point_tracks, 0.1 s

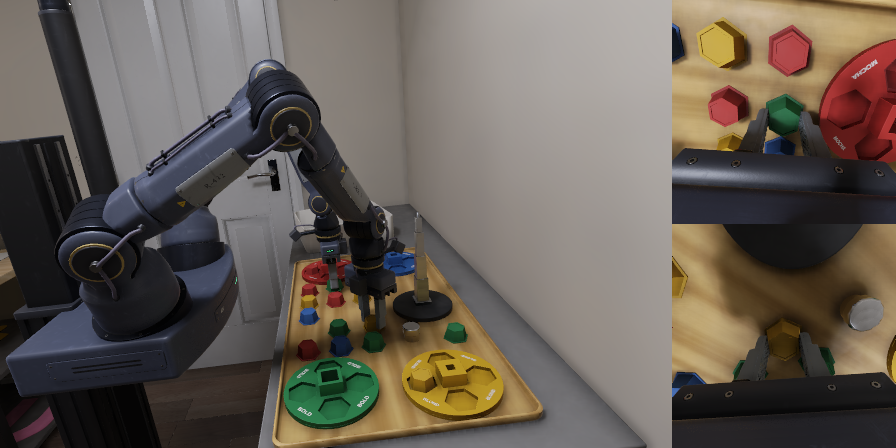R 82 208 863, 10 95 29, 65 15 -75, 35. L -6 153 1064, 11 95 28, -6 -28 96, 35. Base. Camera 1289, -10 -95 -29
0: (367.7, 267.6, 0.828)
1: (363.3, 313.7, 0.883)
2: (381.3, 322.1, 0.842)
10: (327.9, 237.6, 1.030)
11: (332.4, 275.2, 1.090)
12: (333.4, 283.7, 1.038)
base: (0.000, 0.000, 0.000)

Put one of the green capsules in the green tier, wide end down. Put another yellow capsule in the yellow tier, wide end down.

0: (367.8, 257.5, 0.820)
1: (364.1, 305.2, 0.872)
2: (380.6, 312.3, 0.836)
10: (325.9, 230.0, 1.004)
11: (331.2, 269.2, 1.063)
12: (331.0, 277.0, 1.015)
